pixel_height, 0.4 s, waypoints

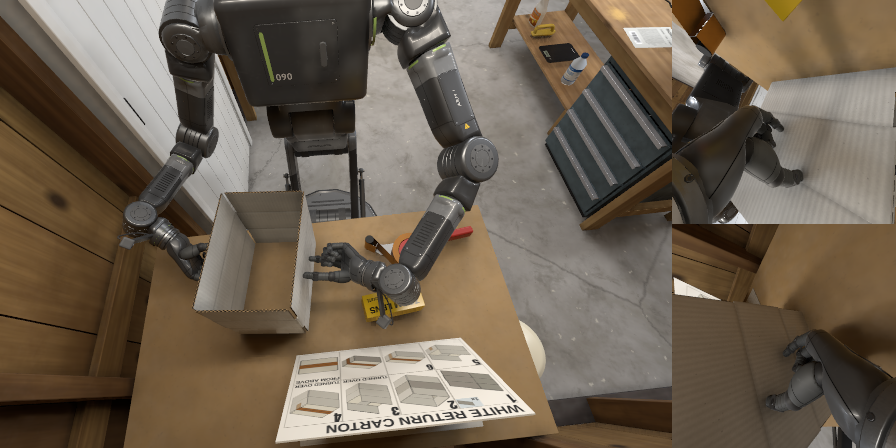R -305 724 267, 100 7 0, -5 71 -71, 47, tips 14 3 125, 16 87 126, 6 44 74, -10 40 66, -22 39 59. L -90 719 255, -100 0 5, -3 -71 -71, 47, tips 16 -4 124, 14 -90 126, 6 -44 74, -10 -40 66, -22 -39 60. Base. Camera 874, -4 89 45, 100 4 0

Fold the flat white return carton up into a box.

R213262150500499500501t501500500i499503500m500500500r500500500l500500500 L321266155500500500501t499500501i500500500m500500500r500499499l500500500
